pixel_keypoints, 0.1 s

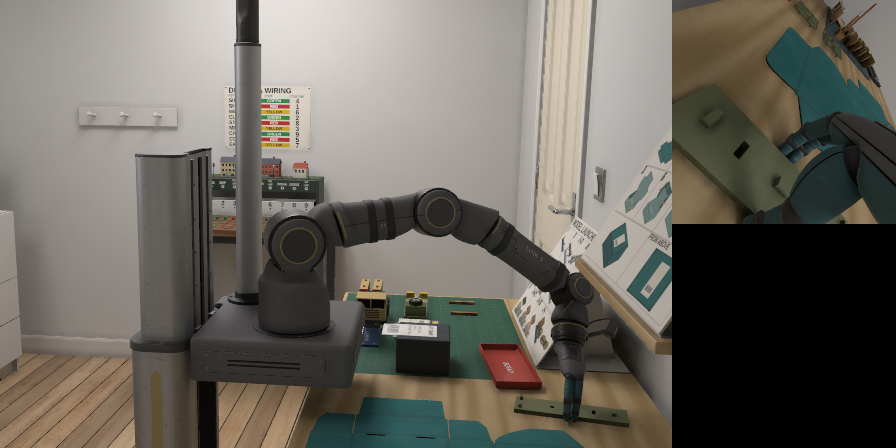R 427 332 1364, -2 99 17, -30 16 -94, 61, tips 13 2 104, 17 76 105, 4 77 105. Base. Camera 566, 1 -99 -17

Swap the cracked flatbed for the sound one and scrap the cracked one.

R738678500733763494733782507t500502501i500499500m500486500 B500500500
